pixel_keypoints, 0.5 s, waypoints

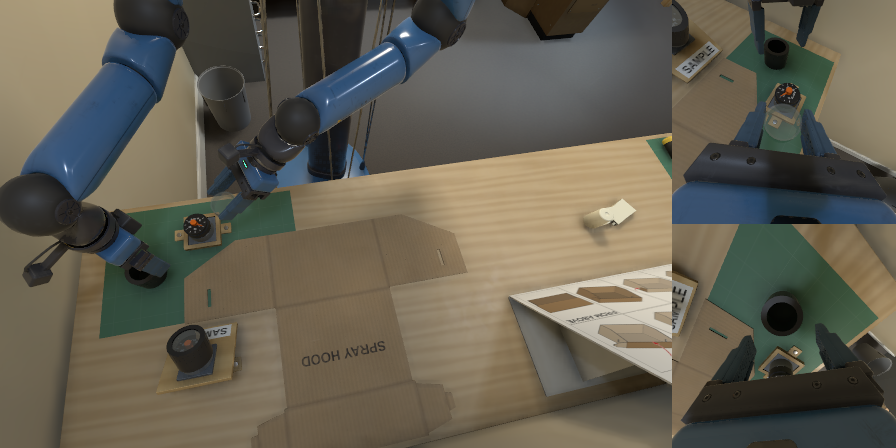R -364 59 575, -5 37 93, -86 -49 15, 84. L -222 -42 600, -71 57 40, -49 -82 30, 49. Base. Camera 649, 5 -37 -93

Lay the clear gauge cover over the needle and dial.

R264514500 L419407505376448502387484507 B500500500
